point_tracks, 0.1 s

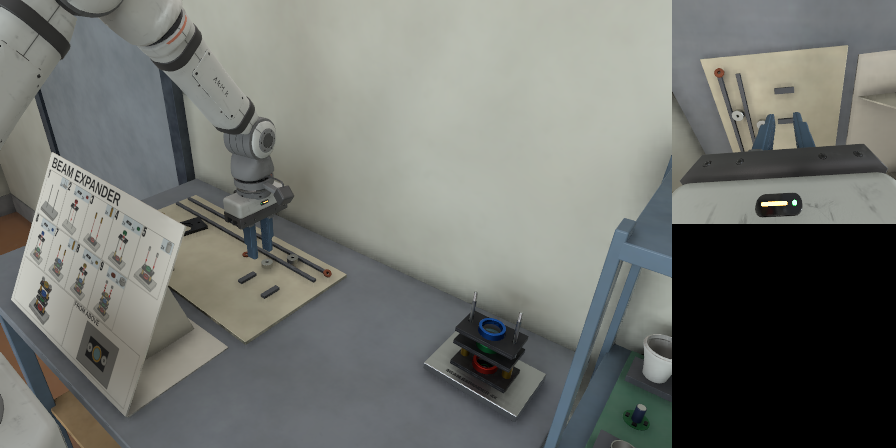R -145 46 963, 0 87 50, -67 37 -65, 25. Base. Camera 629, 0 -86 -51
0: (254.1, 190.4, 0.903)
1: (268.0, 242.3, 0.978)
2: (249.8, 251.9, 0.948)
base: (0.000, 0.000, 0.000)

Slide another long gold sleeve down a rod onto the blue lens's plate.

0: (229.3, 186.2, 0.927)
1: (244.4, 237.0, 1.002)
2: (225.9, 246.2, 0.973)
